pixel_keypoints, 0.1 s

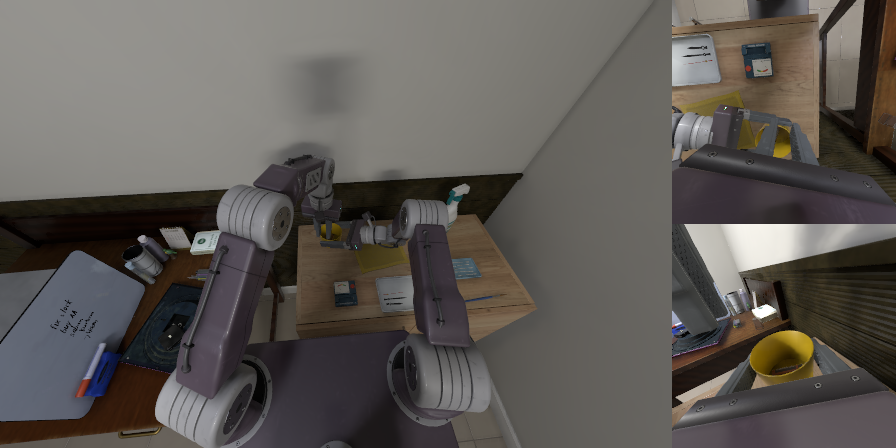R -32 40 868, -91 1 42, 28 -73 63, 82. L -42 31 757, 0 64 77, -98 -17 14, 23. Camera 802, 0 -65 -76

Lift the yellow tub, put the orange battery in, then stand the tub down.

R522508546491516559500494545 L479489448470523458494529450
